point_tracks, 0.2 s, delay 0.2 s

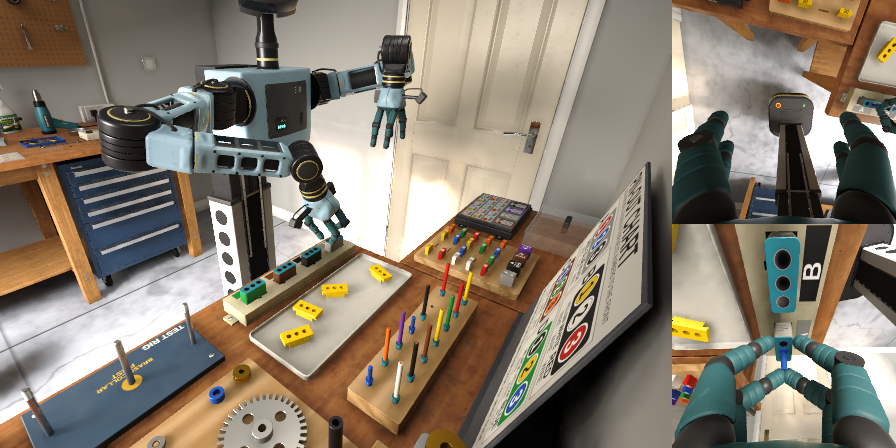R -13 21 848, 24 66 71, -77 -31 55, 18, tips 18 -17 131, 19 17 131, -19 5 123, -19 -5 123. L 148 -241 961, -2 89 46, -48 39 -78, 112, tips 19 66 131, 19 -66 131, -19 -66 131, -19 66 131. Base. Camera 482, 2 -89 -46
0: (316.3, 196.5, 0.763)
1: (335.5, 233.9, 0.838)
2: (323.7, 228.8, 0.859)
3: (0.018, -0.017, 0.131)
4: (0.019, 0.017, 0.131)
5: (-0.019, 0.005, 0.123)
6: (-0.019, -0.005, 0.123)
10: (391.7, 91.7, 0.906)
11: (378.8, 142.1, 0.909)
12: (395.8, 132.8, 1.013)
13: (0.019, 0.066, 0.131)
14: (0.019, -0.066, 0.131)
15: (-0.019, -0.066, 0.131)
16: (-0.019, 0.066, 0.131)
base: (0.000, 0.000, 0.000)

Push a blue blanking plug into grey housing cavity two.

0: (324.2, 187.4, 0.737)
1: (345.3, 227.9, 0.806)
2: (333.8, 221.9, 0.832)
3: (0.019, -0.018, 0.131)
4: (0.019, 0.018, 0.131)
5: (-0.019, 0.020, 0.131)
6: (-0.019, -0.020, 0.131)
10: (392.0, 91.8, 0.905)
11: (379.1, 142.4, 0.908)
12: (396.1, 133.0, 1.011)
